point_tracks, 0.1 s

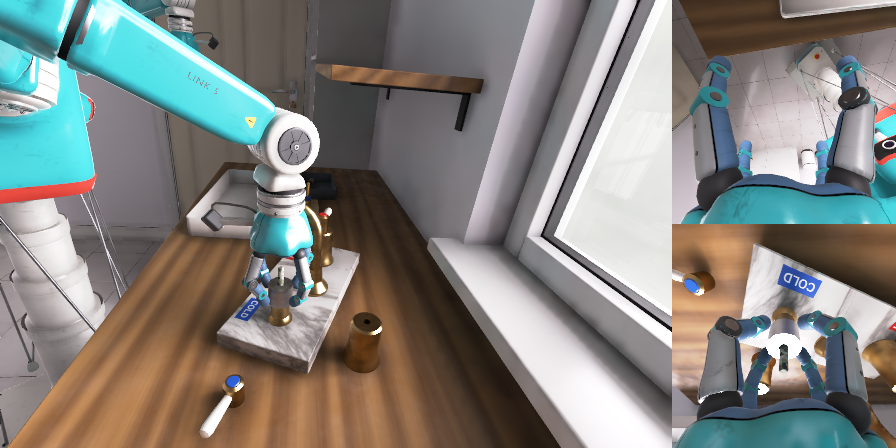R -80 94 469, -8 90 43, 66 -28 70, 43, tips 0 -28 123, 29 0 123, 0 28 123, -28 0 123. L -430 -408 933, -9 90 44, 67 38 -64, 126, tips 0 73 123, 73 0 123, 0 -73 123, -73 0 123. Base. Camera 379, 9 -89 -44
0: (280.3, 212.4, 0.418)
1: (261.9, 297.7, 0.447)
2: (295.9, 279.4, 0.492)
3: (0.000, -0.028, 0.123)
4: (0.029, 0.000, 0.123)
5: (0.000, 0.028, 0.123)
6: (-0.028, 0.000, 0.123)
10: (180.4, 33.3, 0.881)
11: (195.3, 83.9, 0.886)
12: (176.4, 78.9, 0.980)
13: (0.000, 0.073, 0.123)
14: (0.073, 0.000, 0.123)
15: (0.000, -0.073, 0.123)
16: (-0.073, 0.000, 0.123)
base: (0.000, 0.000, 0.000)

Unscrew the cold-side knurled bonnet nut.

0: (280.6, 212.6, 0.418)
1: (257.9, 291.8, 0.459)
2: (301.2, 284.6, 0.481)
10: (180.3, 33.2, 0.880)
11: (195.3, 83.8, 0.886)
12: (176.4, 78.8, 0.980)
